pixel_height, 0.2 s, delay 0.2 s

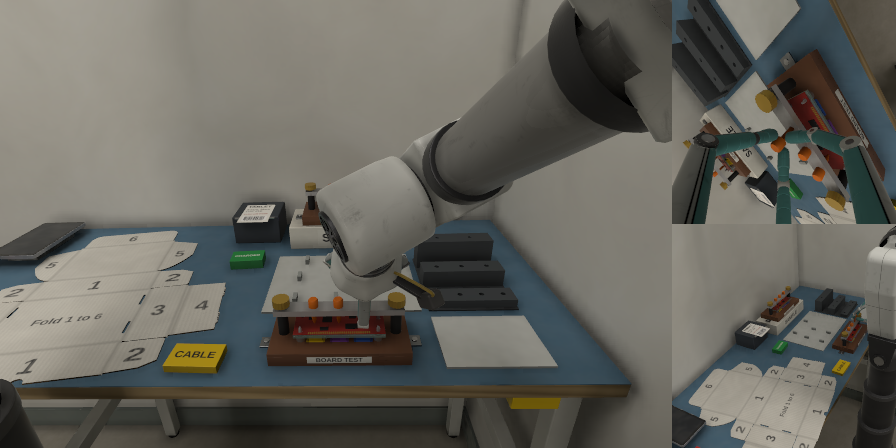R 30 336 488, 2 73 68, -90 30 -30, 13, tips 0 -15 199, 7 4 198, -14 7 199. Base. Camera 435, -2 41 91, 100 4 0

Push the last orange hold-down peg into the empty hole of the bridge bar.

R362292099500500500508t500497500i506504501m497501500 B500500500
